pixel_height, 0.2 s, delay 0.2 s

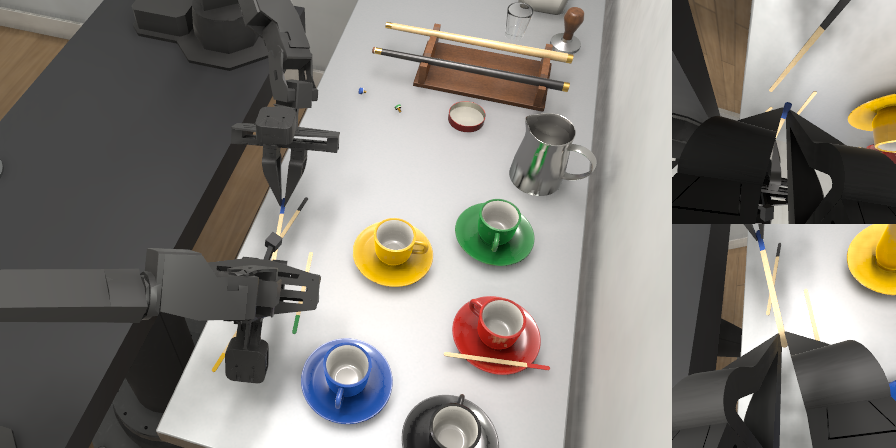R -87 765 493, 7 78 62, 99 0 -11, 5. L -75 756 621, -7 81 -58, 99 0 -12, 5. Camera 835, 0 80 60, 100 0 0

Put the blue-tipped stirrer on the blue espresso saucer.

R269275069500500500495 L282198078500500500518
